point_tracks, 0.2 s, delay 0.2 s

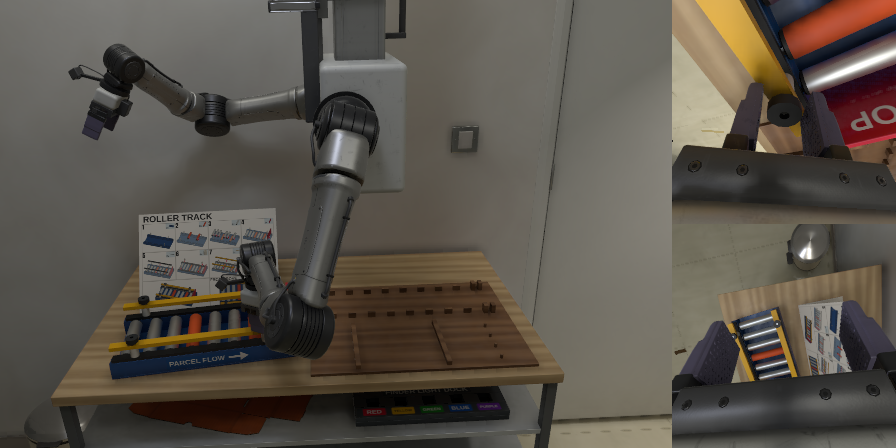R -583 -237 1349, -48 82 31, -3 -37 93, 94. L -174 237 1317, 3 93 38, 45 -35 82, 37. Base. Camera 810, -3 -93 -37
0: (115.6, 82.9, 1.311)
1: (89.8, 131.8, 1.296)
2: (106.8, 122.2, 1.402)
10: (258.7, 277.0, 1.271)
11: (269.3, 315.4, 1.340)
12: (256.1, 327.3, 1.293)
base: (0.000, 0.000, 0.000)

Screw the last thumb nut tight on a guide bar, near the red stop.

0: (115.7, 82.9, 1.311)
1: (89.8, 131.8, 1.296)
2: (106.8, 122.2, 1.402)
10: (259.3, 276.7, 1.272)
11: (260.5, 315.3, 1.342)
12: (266.3, 327.1, 1.292)
